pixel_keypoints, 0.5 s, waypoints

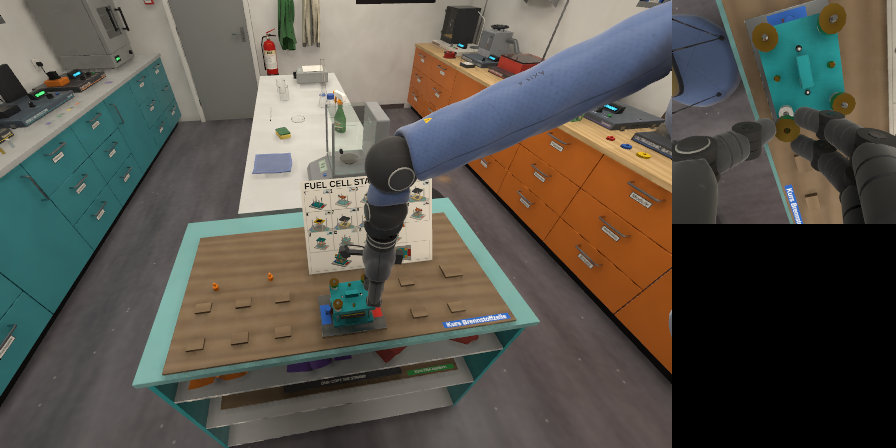R 93 167 698, 1 73 68, 15 -67 72, 15, tips 0 -19 177, 15 19 178, -15 18 178. Base. Head -4 42. Camera 754, 0 -74 -67

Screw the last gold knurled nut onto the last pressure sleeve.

R539555511535606518535596502t500508497i500494498m500494498 B500500500 E499500
